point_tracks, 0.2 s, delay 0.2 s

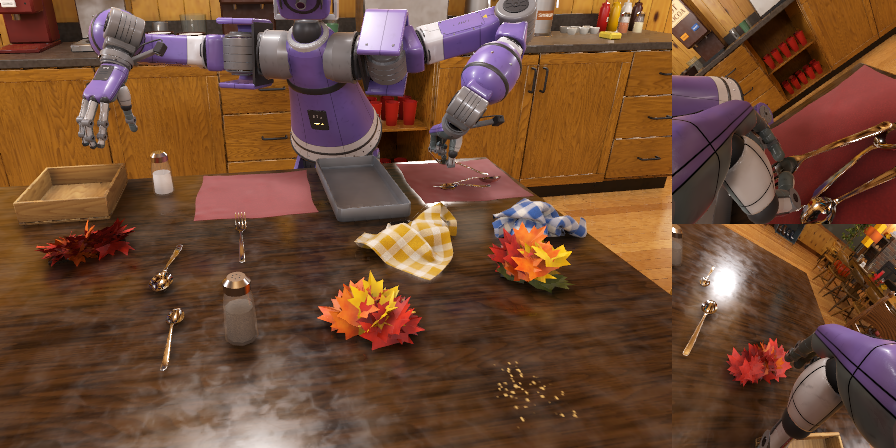R -455 -186 1084, 0 90 44, -26 42 -87, 96, tips 15 -12 123, 21 106 124, 4 106 125, -13 107 122. L 276 -154 1333, -3 82 57, 18 57 -80, 7, tips 18 -31 107, 18 -61 108, 6 -43 69, -10 -41 61. Base. Camera 1258, 0 -90 -44
0: (104.3, 73.9, 1.031)
1: (132.2, 125.8, 1.134)
2: (97.1, 141.1, 1.033)
3: (0.015, -0.012, 0.123)
4: (0.021, 0.106, 0.124)
5: (0.004, 0.106, 0.125)
6: (-0.013, 0.107, 0.122)
10: (450.5, 118.6, 1.264)
11: (445.2, 165.1, 1.322)
12: (441.6, 160.1, 1.344)
13: (0.018, -0.031, 0.107)
14: (0.018, -0.061, 0.108)
15: (0.006, -0.043, 0.069)
16: (-0.010, -0.041, 0.061)
base: (0.000, 0.000, 0.000)

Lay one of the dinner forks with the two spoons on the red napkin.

10: (450.0, 122.2, 1.269)
11: (444.3, 167.7, 1.330)
12: (441.7, 164.0, 1.346)
13: (0.018, -0.034, 0.105)
14: (0.019, -0.056, 0.105)
15: (0.006, -0.043, 0.068)
